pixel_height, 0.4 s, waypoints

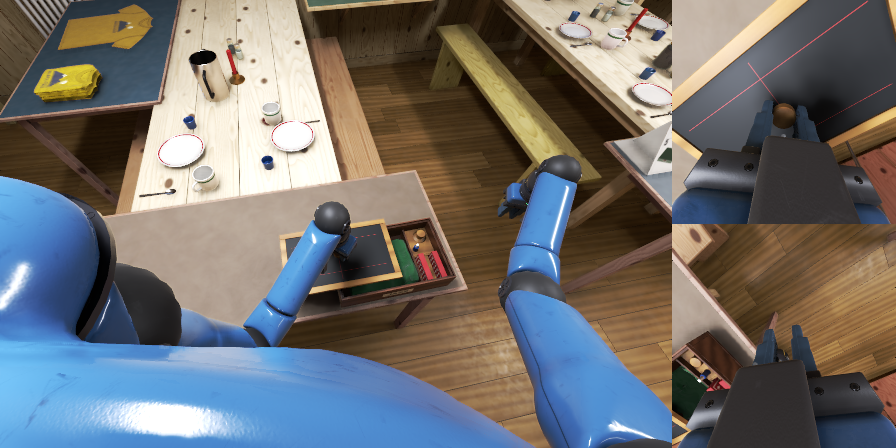R 506 706 463, 4 99 17, 98 0 -21, 22. L 8 741 349, 7 99 11, 83 1 -56, 29. Base. Camera 867, 0 86 51, 100 0 0

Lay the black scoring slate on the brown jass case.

R506211162500500500500 L375249128500500499494 B500500500
